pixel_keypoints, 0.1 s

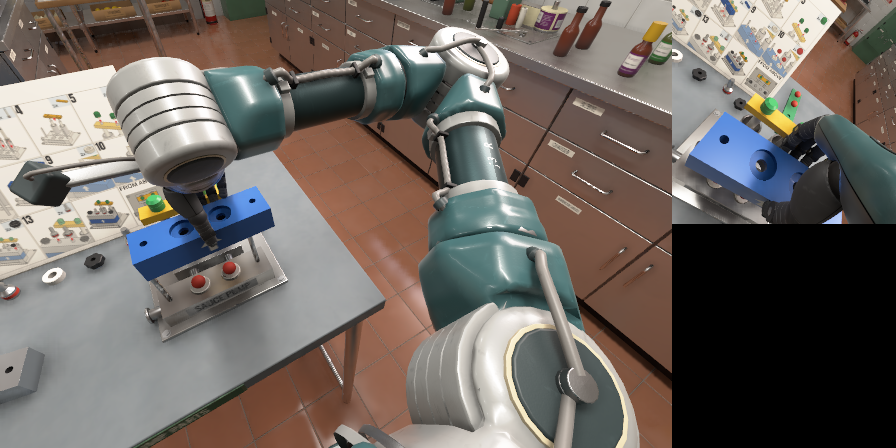R -188 -3 429, 0 67 74, -52 -64 57, 50, tips 14 13 124, 22 78 126, 4 79 125, -12 79 122, -27 76 109. Base. Head -47 49. Camera 1347, 0 -66 -75

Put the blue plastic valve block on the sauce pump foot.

R327389498367517508356480488t502538489i499477495m500488497r500494499l500499500 B500500500
